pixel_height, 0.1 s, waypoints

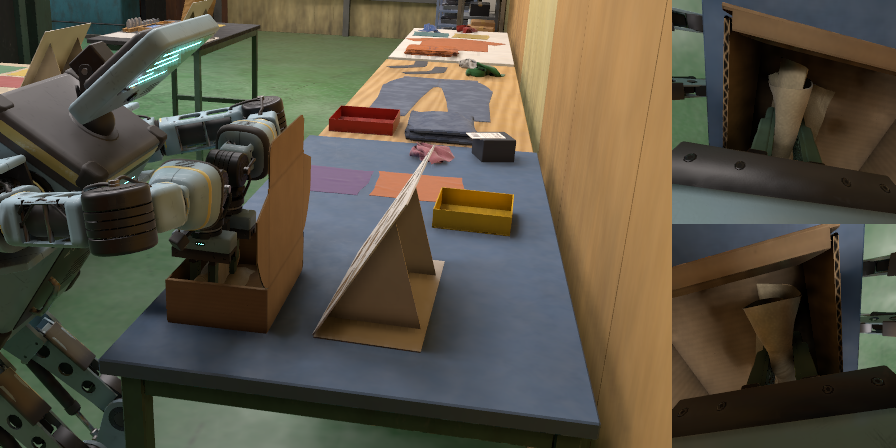R -227 634 1347, -3 100 1, -98 -3 17, 20. L -204 635 1476, -3 100 1, 98 3 -18, 20. Base. Camera 662, 1 34 94, 100 -3 0

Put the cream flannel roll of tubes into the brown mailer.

R204293024502500511491 L225267023502500512491 B500501500
